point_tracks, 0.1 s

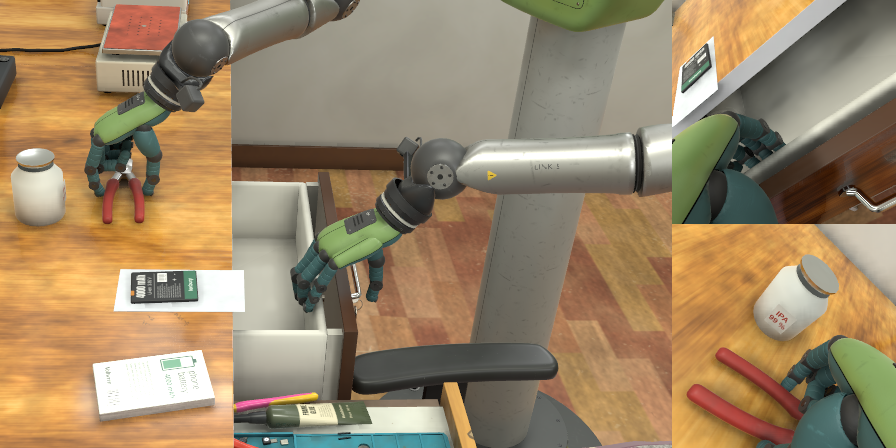R -289 -50 1323, -7 85 51, -98 3 -20, 31, tips 15 16 125, 15 79 125, 6 43 74, -10 40 67, -21 39 60. L 4 89 1261, -9 84 53, 99 1 14, 70, tips 15 -4 125, 21 -89 125, 4 -89 125, -13 -90 121, -28 -92 108. Camera 1515, 8 -85 -52
0: (119.4, 105.6, 1.261)
1: (141.9, 185.7, 1.328)
2: (103.9, 186.7, 1.318)
3: (0.015, 0.016, 0.125)
4: (0.015, 0.079, 0.125)
5: (0.006, 0.043, 0.074)
6: (-0.010, 0.040, 0.067)
7: (-0.021, 0.039, 0.060)
10: (346.9, 213.2, 1.198)
11: (372.5, 291.7, 1.268)
12: (303.9, 291.7, 1.255)
13: (0.015, -0.004, 0.125)
14: (0.021, -0.089, 0.125)
15: (0.004, -0.089, 0.125)
16: (-0.013, -0.090, 0.121)
17: (-0.028, -0.092, 0.108)

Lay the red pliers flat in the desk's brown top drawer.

0: (119.5, 107.5, 1.263)
1: (136.3, 187.4, 1.329)
2: (109.7, 188.1, 1.322)
3: (0.015, 0.022, 0.124)
4: (0.016, 0.073, 0.125)
5: (0.006, 0.043, 0.075)
6: (-0.010, 0.040, 0.066)
10: (348.2, 213.8, 1.199)
11: (368.7, 292.0, 1.268)
12: (311.3, 292.4, 1.257)
14: (0.021, -0.086, 0.125)
15: (0.005, -0.083, 0.125)
16: (-0.013, -0.087, 0.122)
17: (-0.027, -0.090, 0.109)
